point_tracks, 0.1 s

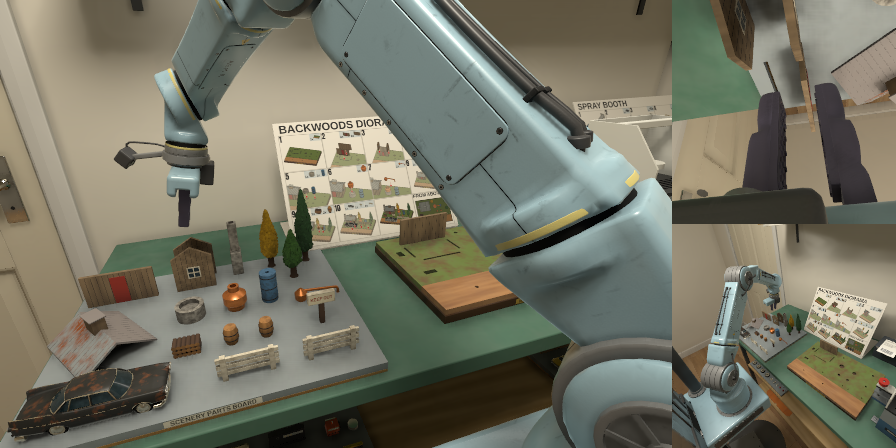R -257 -16 610, -17 93 33, 31 37 -88, 17. Base. Camera 370, -3 -92 -39
0: (185.9, 142.7, 0.571)
1: (184.4, 209.9, 0.626)
2: (183.1, 217.4, 0.594)
base: (0.000, 0.000, 0.000)

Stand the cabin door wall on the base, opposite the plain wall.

0: (154.4, 155.4, 0.563)
1: (155.2, 222.1, 0.619)
2: (152.0, 230.4, 0.586)
